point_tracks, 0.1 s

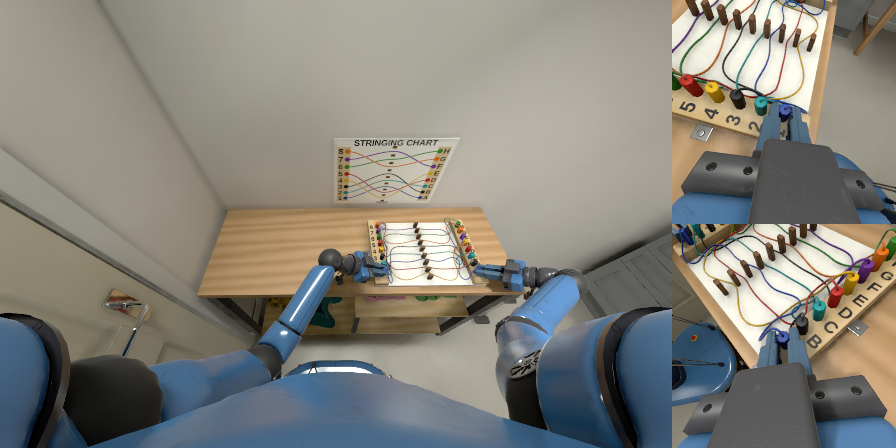R 521 168 808, -68 0 73, 55 -67 51, 14. L 163 167 804, 81 25 54, 15 79 -59, 14. Base. Camera 1598, 0 -61 -79
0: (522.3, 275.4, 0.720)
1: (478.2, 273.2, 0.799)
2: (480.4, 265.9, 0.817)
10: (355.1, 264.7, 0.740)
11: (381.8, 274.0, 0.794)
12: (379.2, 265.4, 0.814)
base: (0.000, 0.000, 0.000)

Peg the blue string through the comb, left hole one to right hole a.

0: (522.3, 274.7, 0.719)
1: (478.0, 274.2, 0.797)
2: (480.7, 264.8, 0.819)
10: (355.5, 264.3, 0.739)
11: (382.2, 275.9, 0.790)
12: (378.4, 263.6, 0.820)
